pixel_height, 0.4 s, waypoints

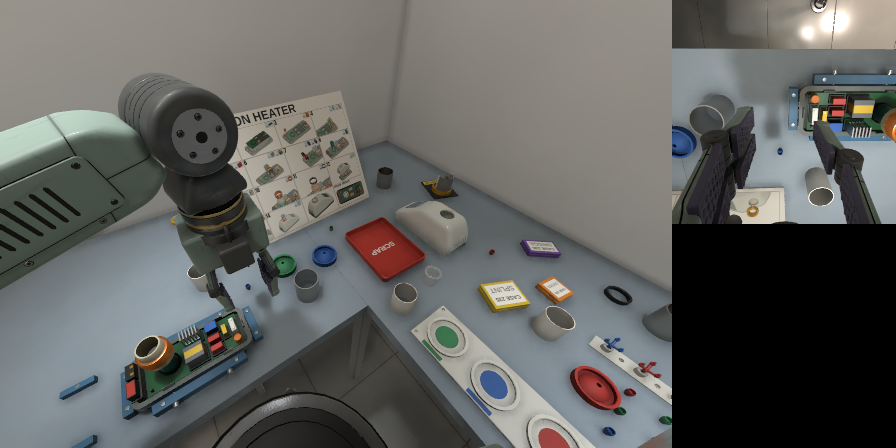R -131 329 209, -1 100 0, -83 -1 -56, 53. Base. Camera 466, 0 68 73, 100 0 0

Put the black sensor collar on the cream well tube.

R343271137500501499500 B500500500
